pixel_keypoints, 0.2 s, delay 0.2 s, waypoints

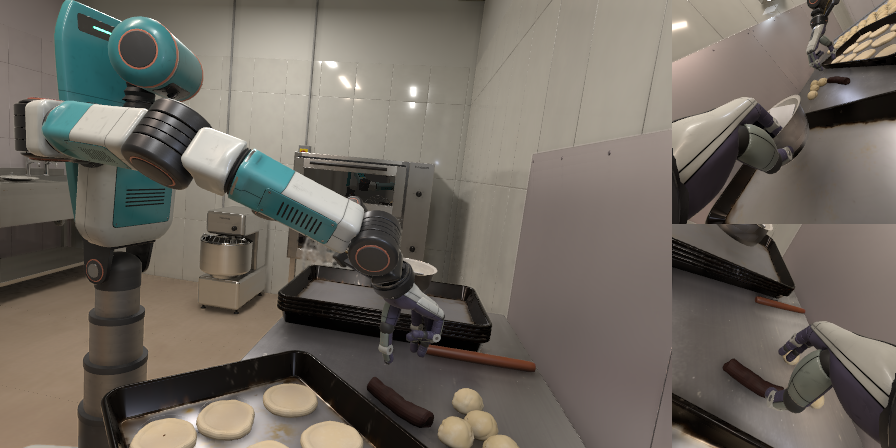R 114 212 684, -9 99 14, 80 -1 59, 53, tips 15 14 122, 24 82 123, 6 81 123, -9 32 79, -18 32 70. L 122 121 1109, 12 97 -22, -50 25 83, 0, tips 14 -42 121, 19 -57 121, 5 -52 122, -12 -52 119, -27 -65 107. Camera 399, 9 -99 -14

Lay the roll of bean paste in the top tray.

R571616507547727505579710510t500499500i500500500m500499500r500500499l501500500 L538503526542567530549564525t498477488i501513495m500508496r501505498l500500500
